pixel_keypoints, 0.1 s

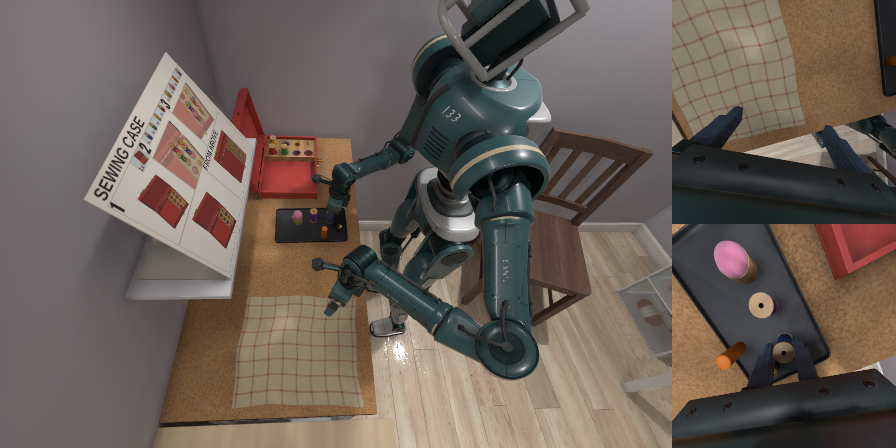R -20 -39 1128, -22 53 81, 21 -79 58, 25. L 7 187 843, -22 50 84, 45 -71 54, 110. Base. Camera 949, 7 -58 -81

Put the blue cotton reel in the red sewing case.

R501449493493484500494477487 B500500500
